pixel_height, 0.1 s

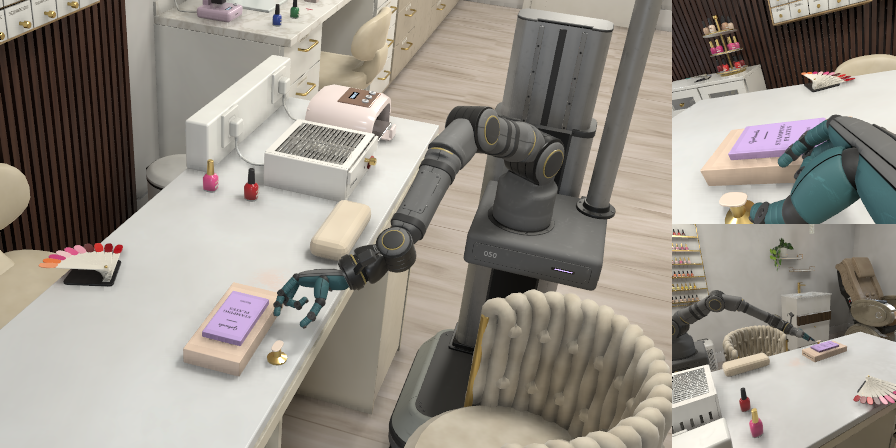R -18 851 1151, -43 54 -72, -86 -1 50, 26, tips 13 13 105, 13 66 105, 5 36 63. Camera 906, 3 50 87, 100 -7 0

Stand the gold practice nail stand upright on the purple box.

R295318051499503500496t500501500i500499500m500501500
